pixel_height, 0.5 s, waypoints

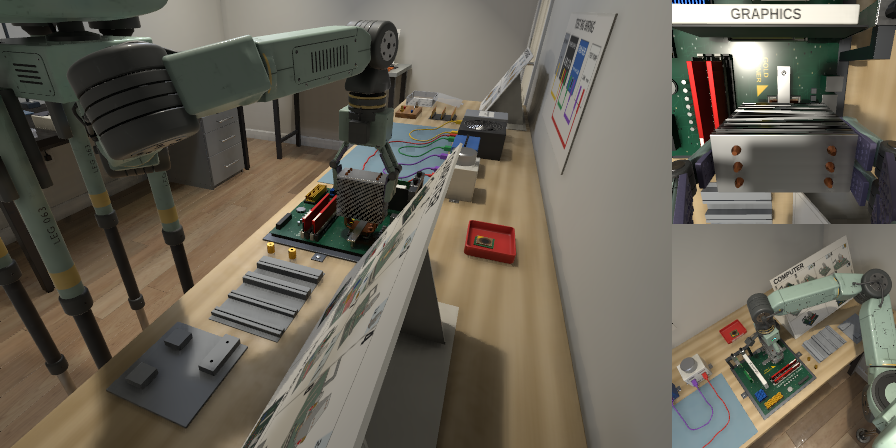R 54 295 637, 0 100 -1, 93 0 -38, 91. Base. Camera 410, 0 51 86, 100 -1 0

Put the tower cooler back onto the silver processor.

R362187115500500500516
